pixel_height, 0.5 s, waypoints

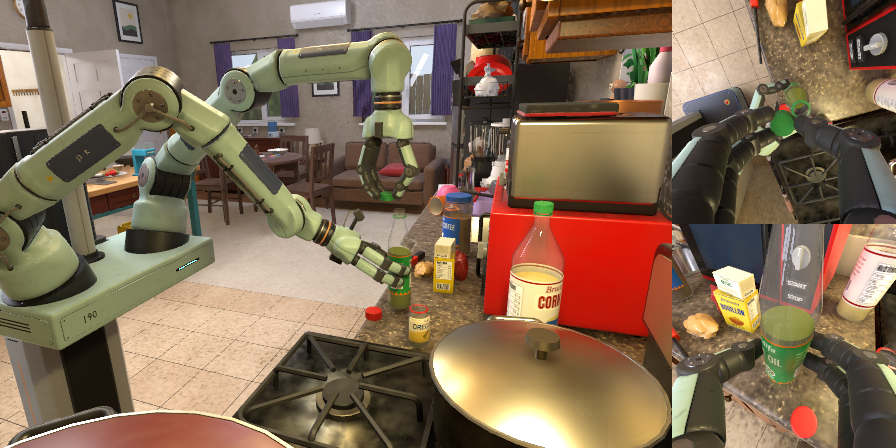R 129 393 951, 86 50 6, 6 0 -100, 46, tips 0 -34 176, 15 34 178, -15 34 178. L 111 208 964, 0 100 0, 82 0 -57, 22, tips 0 23 176, 15 -21 177, -15 -21 178. Camera 497, -1 28 96, 100 3 0

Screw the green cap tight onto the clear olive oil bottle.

R384269097500500500485t500524492i500480495m500480495 L389196272500500500485t500493498i500504499m500506498
